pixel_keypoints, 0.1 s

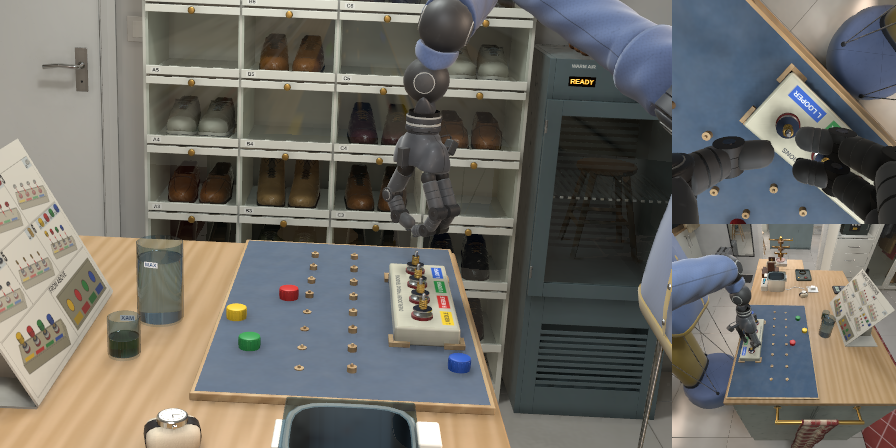R 140 12 1700, -4 96 29, 62 25 -74, 16, tips 0 -20 158, 15 19 160, -15 19 160. Camera 610, 4 -96 -29

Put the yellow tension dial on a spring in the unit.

R583399498570495499586504497i500500500m500500500
